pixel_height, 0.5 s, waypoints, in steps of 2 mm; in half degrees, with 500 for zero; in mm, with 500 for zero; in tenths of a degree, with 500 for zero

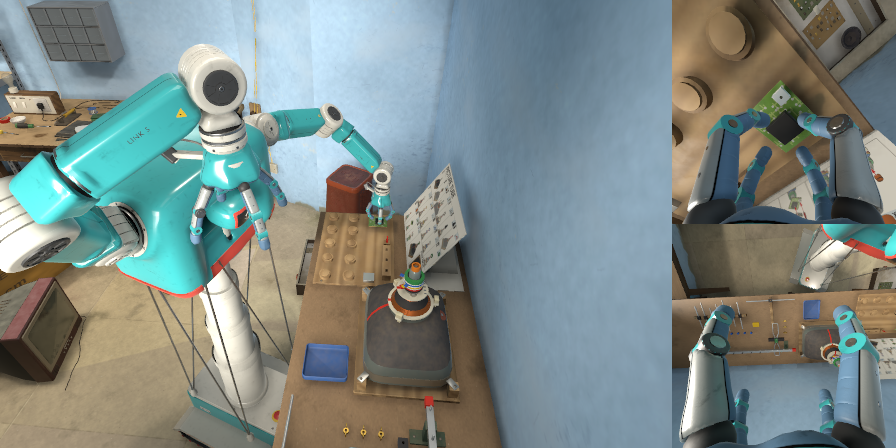R -150 388 492, 0 100 0, 80 -1 60, 126, tips 0 -73 123, 72 0 123, 0 72 123, -72 0 123. L 167 1037 1309, -2 100 0, 9 0 100, 45, tips 0 29 123, 29 0 123, 0 -29 123, -29 0 123. Base. Camera 1806, -1 63 77, 100 1 0

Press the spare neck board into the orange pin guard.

L379219377500500500499t500498500i498500500m500501500r502500500
